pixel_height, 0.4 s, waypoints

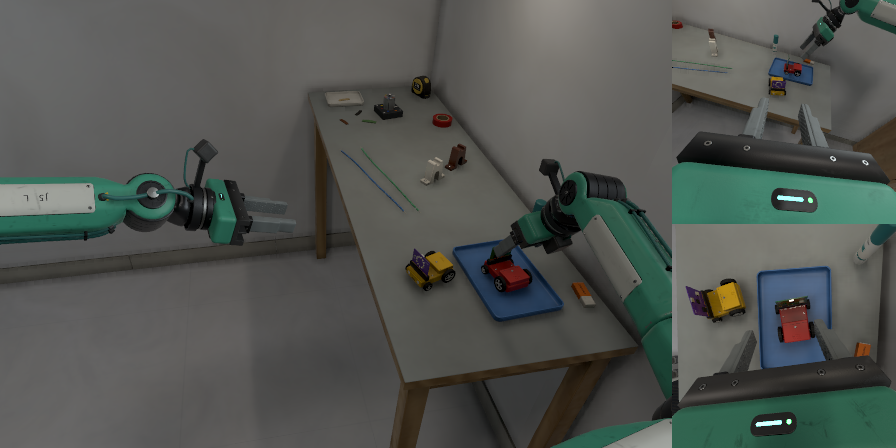R 361 613 707, -18 87 45, 93 1 36, 77. L -78 491 630, 88 35 32, 34 0 -94, 40. Camera 734, 1 63 78, 100 -2 0

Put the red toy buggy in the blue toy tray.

R519242130500500500500 L282216243500500500500
